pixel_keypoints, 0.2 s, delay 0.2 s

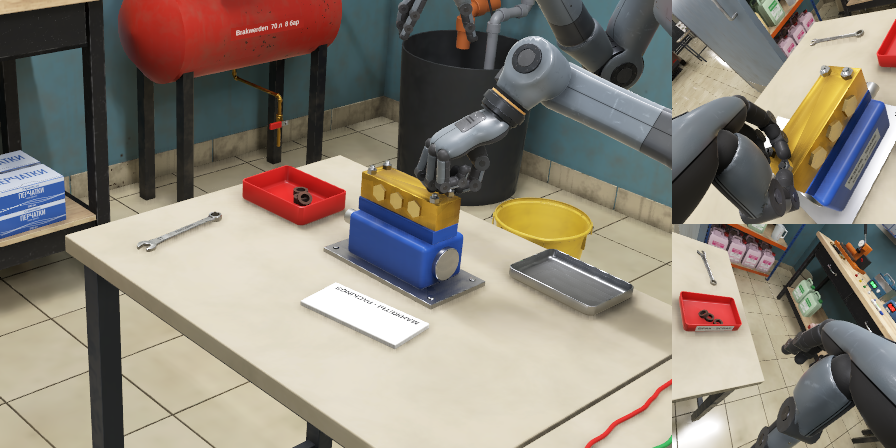R 178 -335 1960, -5 90 43, -100 -6 0, 96, tips 17 -13 122, 29 106 123, 6 107 125, -18 107 121. L 163 -43 1619, -5 90 44, 96 -7 27, 3, tips 17 -31 108, 25 -57 110, 6 -44 75, -13 -40 66. Base. Camera 787, 5 -90 -43

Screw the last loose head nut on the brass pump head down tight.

R607125500 L617340501616457498603455503t502485493i499513491m500500497r500500497 B500500500
